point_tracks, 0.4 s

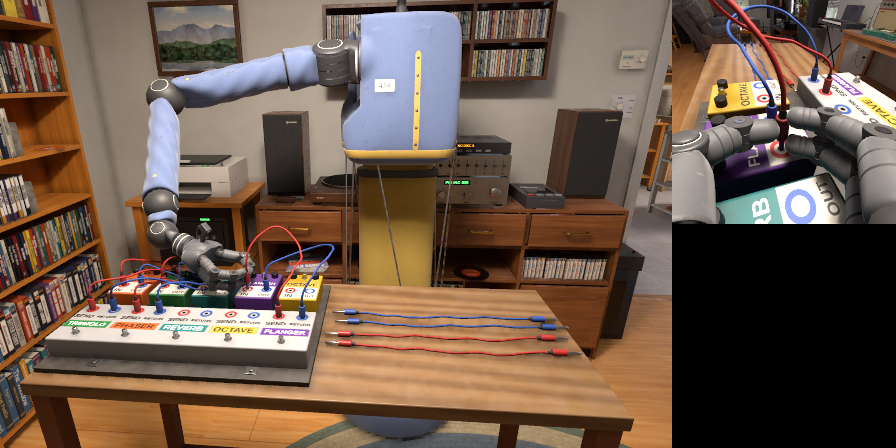R -220 130 996, 88 39 -26, -39 32 -87, 5, tips 0 -16 160, 15 12 160, -15 12 161. Base. Camera 537, -1 -95 -33
0: (205.9, 256.1, 1.027)
1: (248.2, 273.9, 1.007)
2: (242.1, 278.4, 0.985)
3: (0.000, -0.016, 0.160)
4: (0.015, 0.012, 0.160)
5: (-0.015, 0.012, 0.161)
base: (0.000, 0.000, 0.000)

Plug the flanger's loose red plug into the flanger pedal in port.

0: (206.2, 259.7, 1.031)
1: (247.8, 277.5, 1.008)
2: (243.1, 281.1, 0.991)
3: (0.000, 0.001, 0.149)
4: (0.015, 0.000, 0.154)
5: (-0.015, -0.003, 0.153)
